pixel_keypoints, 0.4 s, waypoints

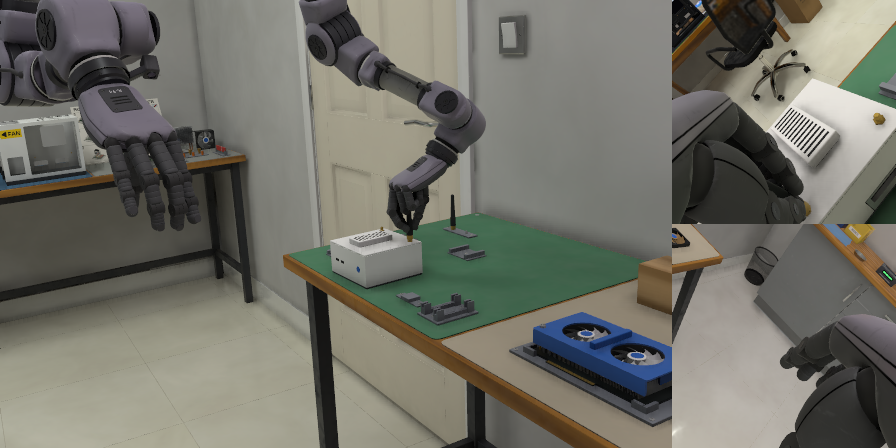R -197 -18 776, 7 96 26, 68 15 -72, 96, tips 15 -12 123, 26 105 124, 5 106 125, -16 106 122, -40 102 103. L 144 0 1386, 3 97 22, 98 -8 19, 3, tips 15 -38 124, 21 -54 125, 5 -57 125, -12 -43 55, -28 -40 51. Base. Camera 475, -7 -96 -26

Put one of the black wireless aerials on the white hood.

R305311500296465500347486500t500500500 L573409495576499495568498504t500501500i500499500m500500500r500501501l500500500
